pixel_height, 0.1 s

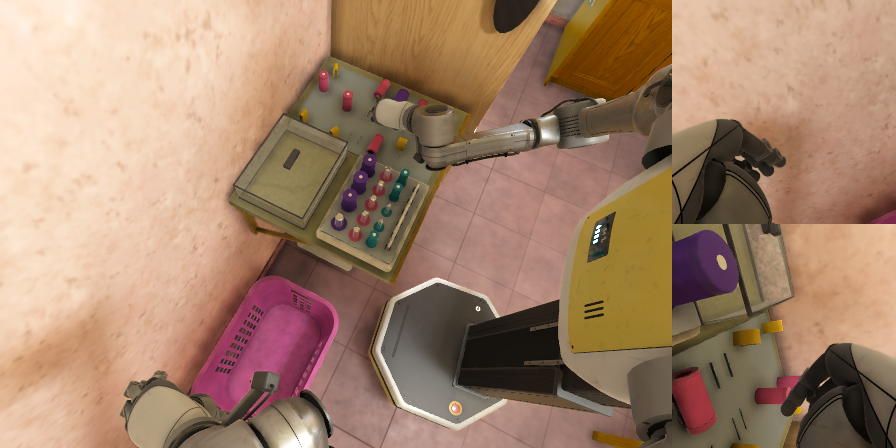R 170 834 659, 15 77 63, -96 -4 28, 32, tips 13 18 134, 16 84 136, 7 47 80, -11 44 71. L -179 570 -39, 0 100 0, 94 0 -35, 104, tips 9 10 133, 25 -112 135, 6 -113 135, -11 -113 131. Base. Camera 950, 3 93 37, 100 -3 0

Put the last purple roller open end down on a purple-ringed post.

R391107100494506500499t500499500i500500500m500500500r500500500 L194399380500500500500 B500500500
